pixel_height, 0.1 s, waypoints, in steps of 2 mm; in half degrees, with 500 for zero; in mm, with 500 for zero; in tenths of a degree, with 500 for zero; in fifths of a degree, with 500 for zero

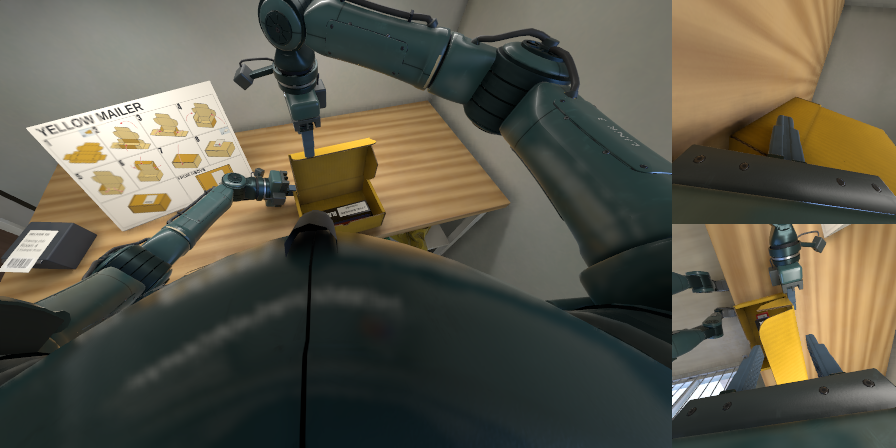R -66 324 398, -2 100 8, -29 -8 95, 60. L -90 555 440, 88 41 25, 39 -91 10, 0. Base. Head -4 60. Camera 1381, 0 86 50, 100 0 0

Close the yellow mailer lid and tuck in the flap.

R304144515501500500494 L306191413 B500500500 E504499
